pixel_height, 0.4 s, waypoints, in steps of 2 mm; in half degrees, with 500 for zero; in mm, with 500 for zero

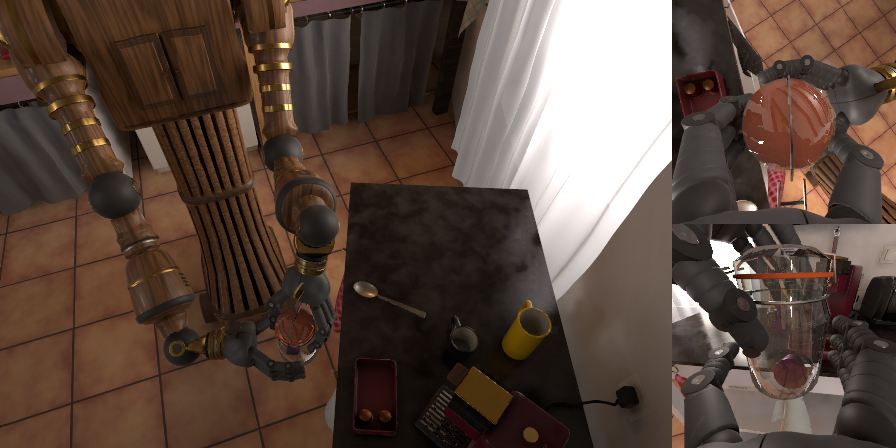R -96 870 370, 100 0 5, 5 -6 -100, 108, tips 0 -63 145, 23 62 147, 0 62 147, -23 62 147. L -90 828 372, -20 86 -47, -93 -2 36, 76, tips 0 49 145, 23 -39 146, 0 -44 147, -23 -39 147. Camera 1870, -1 79 61, 100 2 0

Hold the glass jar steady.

R296339500500500500476t500512500i500487500m500487500r500487500 L297329522500500500485t500474497i500515498m500517498r500515498
